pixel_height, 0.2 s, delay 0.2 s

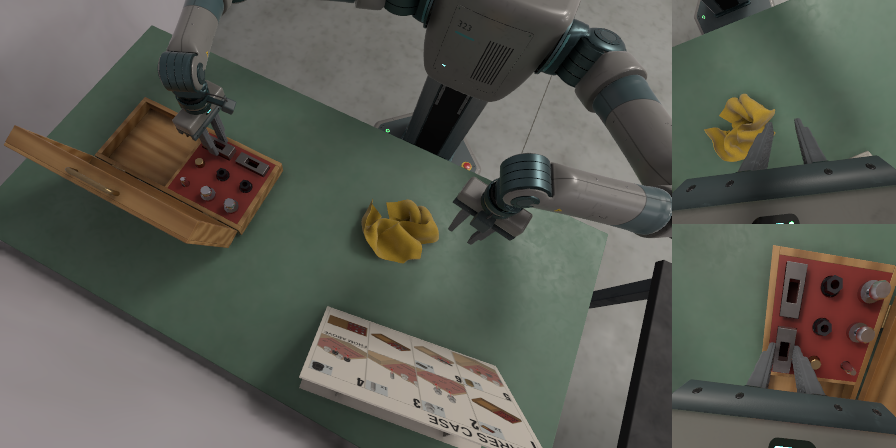R -277 837 515, 0 100 0, -46 0 -89, 32. L 319 759 255, 0 100 0, 80 0 -61, 40. Base. Camera 900, 4 94 33, 100 -4 0

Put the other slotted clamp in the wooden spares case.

R217144059500500500468 L463231141500500500500 B500500500
